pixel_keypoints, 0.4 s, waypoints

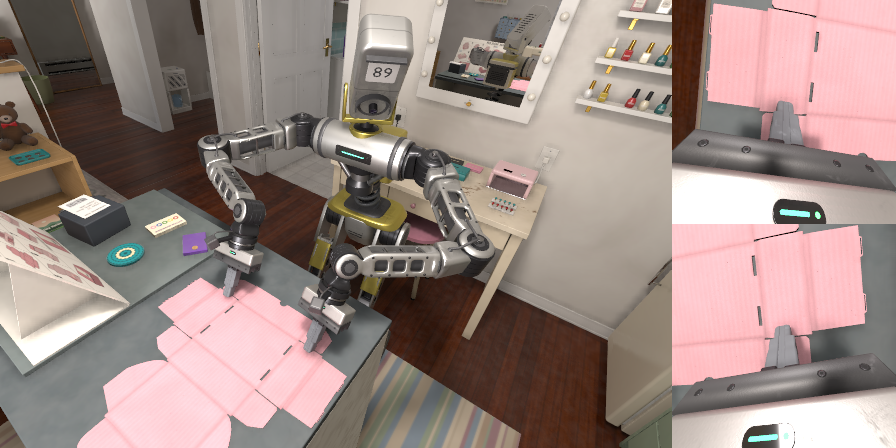R -267 168 835, -29 94 17, -88 -33 34, 0. L -56 265 731, -37 90 21, -77 -43 48, 0. Base. Camera 670, 7 -80 -60

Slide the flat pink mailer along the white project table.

R429510570421574573416570572 L515580576491641578500650575 B499500500
